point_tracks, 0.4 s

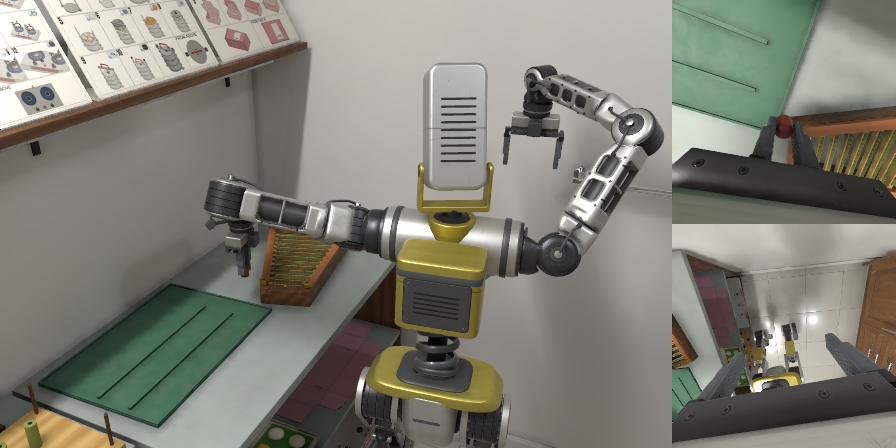R 492 -158 1575, 1 91 42, 95 12 -28, 110. L -255 123 1729, 0 91 42, 31 -40 86, 22. Base. Camera 960, -1 -91 -42
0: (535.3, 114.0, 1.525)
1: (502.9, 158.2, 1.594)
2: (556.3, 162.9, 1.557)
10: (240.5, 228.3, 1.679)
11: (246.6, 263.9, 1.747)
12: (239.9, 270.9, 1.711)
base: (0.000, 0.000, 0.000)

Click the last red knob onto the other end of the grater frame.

0: (535.4, 114.1, 1.525)
1: (502.9, 158.2, 1.594)
2: (556.3, 162.9, 1.557)
10: (273.6, 226.3, 1.687)
11: (277.1, 263.5, 1.746)
12: (274.3, 266.9, 1.729)
